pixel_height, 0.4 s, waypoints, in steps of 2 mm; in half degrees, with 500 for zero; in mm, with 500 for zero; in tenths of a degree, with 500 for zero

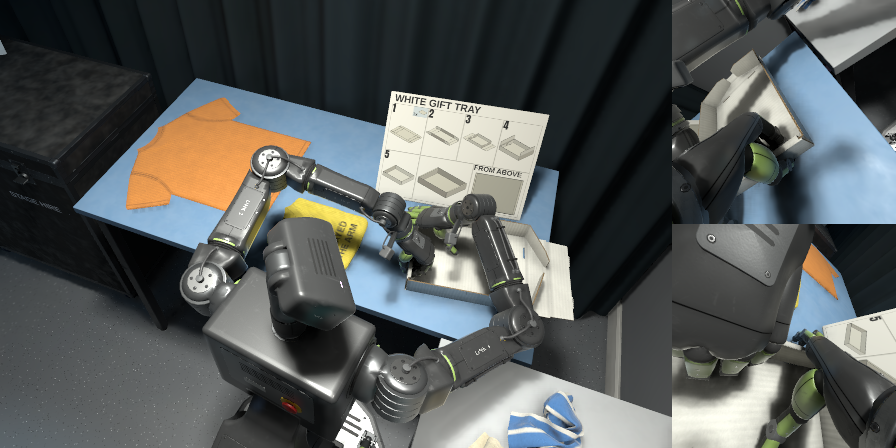R 264 1087 820, 4 100 0, -83 3 56, 96, tips 15 -36 106, 21 130 107, 4 130 108, -13 131 105, -32 128 79. L 208 1070 712, -12 99 4, -96 -13 23, 4, tips 15 -36 123, 20 -54 124, 5 -56 123, -12 -54 120, -27 -56 109. Base. Camera 1892, 1 78 63, 100 -1 0

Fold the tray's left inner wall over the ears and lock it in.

R425245394496501499500t500500500i500500499m500500500r500500500l501496505 L409271409500500501497t499474489i499520489m500501499r501503498l500500500 B500500500
